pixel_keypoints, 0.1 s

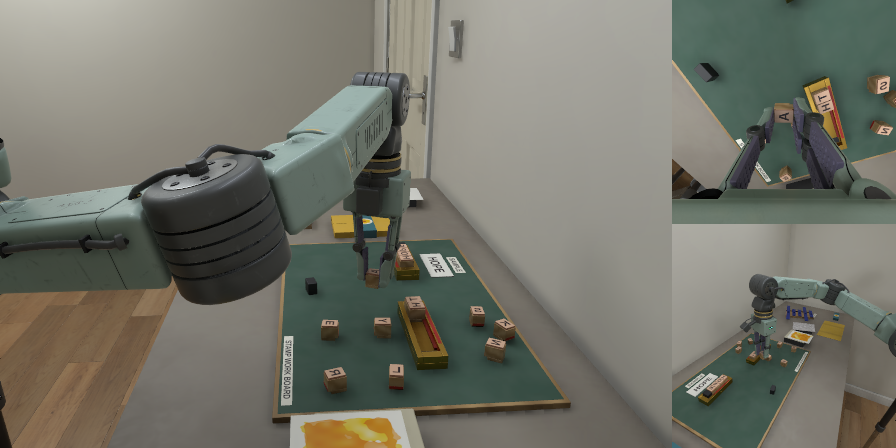R 57 66 791, 0 93 36, 94 12 -32, 23. Base. Camera 1226, -1 -94 -35

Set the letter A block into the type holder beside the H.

R574468463563587456577587472 B500500500
